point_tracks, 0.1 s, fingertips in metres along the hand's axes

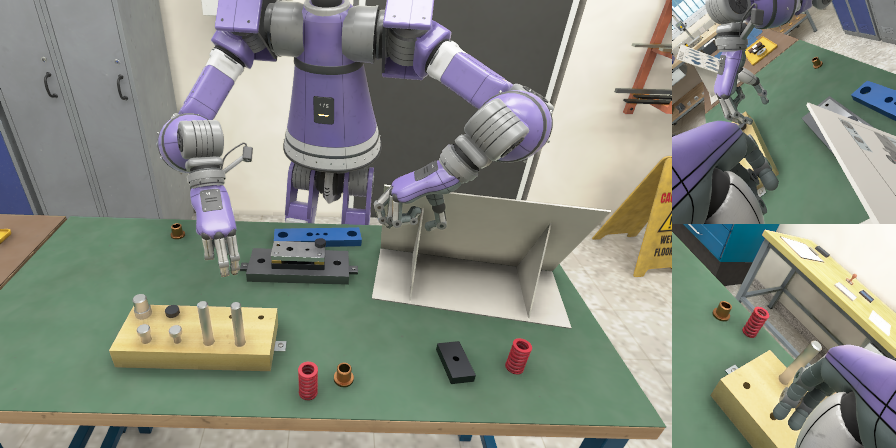R -201 65 831, -3 83 55, 31 53 -79, 45, tips 15 17 124, 24 77 125, 6 77 125, -10 40 66. L 127 9 787, -3 84 55, 100 8 -6, 35, tips 15 -13 110, 15 -81 111, 7 -44 75, -10 -41 66. Base. Camera 632, 3 -84 -55
0: (218.9, 202.3, 0.765)
1: (224.3, 247.9, 0.857)
2: (228.4, 268.9, 0.805)
3 thumb: (0.015, 0.017, 0.124)
4 index: (0.024, 0.077, 0.125)
5 middle: (0.006, 0.077, 0.125)
6 ring: (-0.010, 0.040, 0.066)
10: (416.3, 165.8, 0.721)
11: (423.3, 229.1, 0.785)
12: (391.9, 226.7, 0.789)
13 thumb: (0.015, -0.013, 0.110)
14 index: (0.015, -0.081, 0.111)
15 middle: (0.007, -0.044, 0.075)
16 ring: (-0.010, -0.041, 0.066)
base: (0.000, 0.000, 0.000)

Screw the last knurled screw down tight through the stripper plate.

0: (189.9, 213.4, 0.740)
1: (199.1, 259.1, 0.832)
2: (200.6, 281.6, 0.780)
5 middle: (0.006, 0.078, 0.125)
10: (416.1, 165.9, 0.721)
11: (423.2, 229.1, 0.785)
12: (391.7, 226.8, 0.789)
